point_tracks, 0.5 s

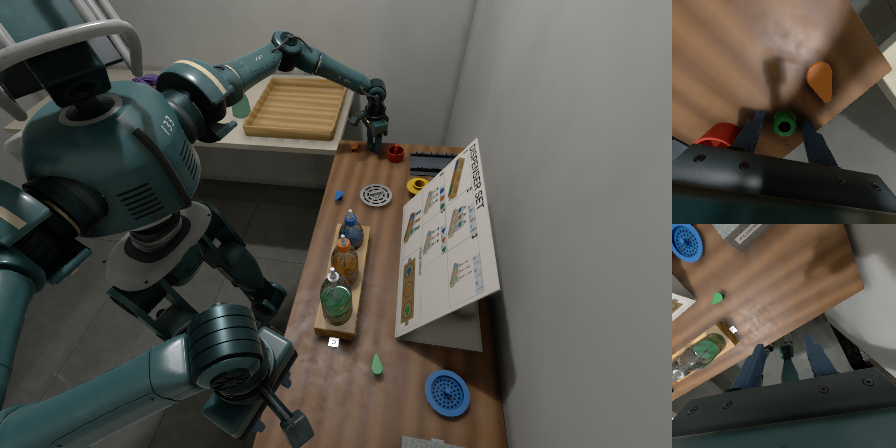R -92 248 479, 6 65 76, -49 68 -54, 52. L 136 -281 1232, 5 66 75, -33 -70 63, 52. Base. Camera 1624, -5 -65 -76
0: (247.9, 373.5, 0.387)
1: (284.3, 376.5, 0.498)
2: (253.4, 426.2, 0.459)
10: (374.0, 115.4, 1.142)
11: (368.8, 139.6, 1.255)
12: (376.9, 150.8, 1.209)
base: (0.000, 0.000, 0.000)

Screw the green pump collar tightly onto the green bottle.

0: (248.0, 373.7, 0.388)
1: (284.4, 376.6, 0.498)
2: (253.5, 426.3, 0.459)
10: (374.0, 115.4, 1.142)
11: (370.2, 141.5, 1.247)
12: (375.5, 148.8, 1.217)
